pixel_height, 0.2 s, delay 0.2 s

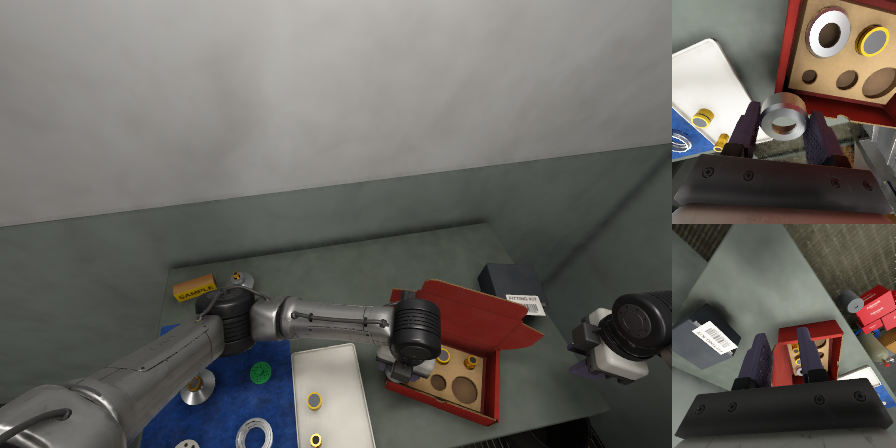R 438 584 185, 0 100 0, -34 0 -94, 30. L 125 655 200, -1 100 0, 94 1 -34, 51. Base. Camera 768, 0 76 65, 100 0 0

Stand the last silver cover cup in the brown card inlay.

R583360184 L452373106500500499489 B500500500
